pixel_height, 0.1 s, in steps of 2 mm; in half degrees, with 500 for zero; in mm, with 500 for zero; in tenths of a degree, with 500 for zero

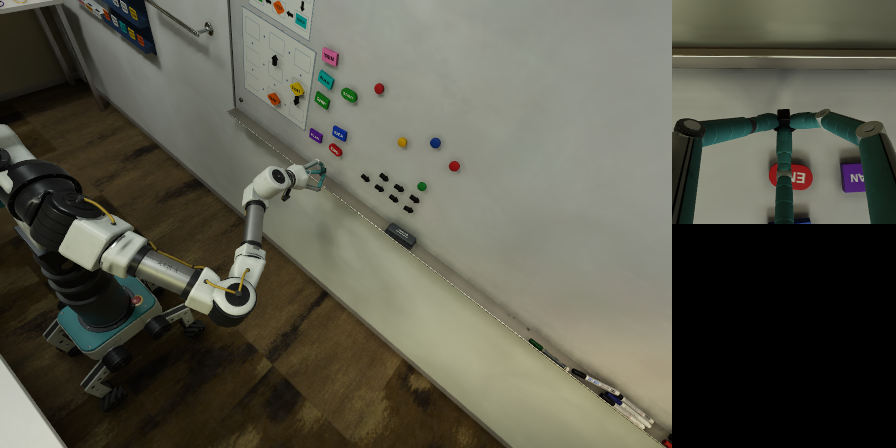R 115 878 877, 57 45 69, -53 -44 73, 7, tips 0 -12 199, 10 6 200, -5 3 197. Base. Camera 1819, 15 79 59, 98 -19 0

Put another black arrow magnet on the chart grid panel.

R318169478518500486493t500506498i493491496m500500500 B500500500
